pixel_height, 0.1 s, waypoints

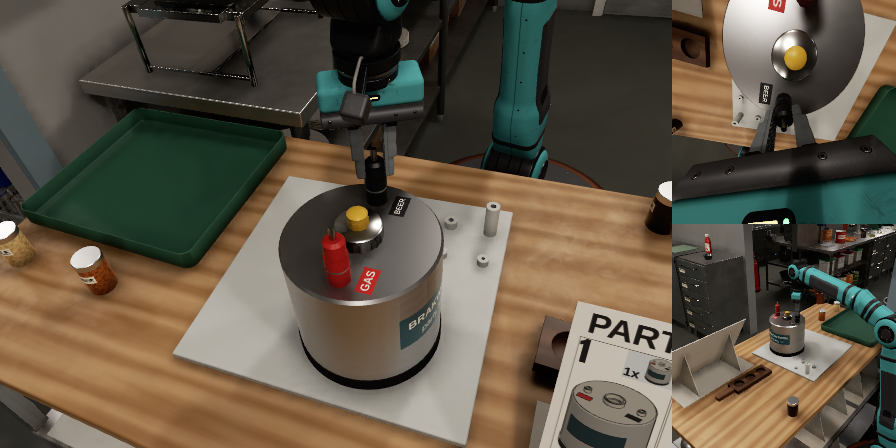R 3 394 499, 0 100 0, -100 0 -5, 23. Base. Camera 652, -8 70 71, 99 11 0

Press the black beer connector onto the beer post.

R373163259500500500517 B500500500
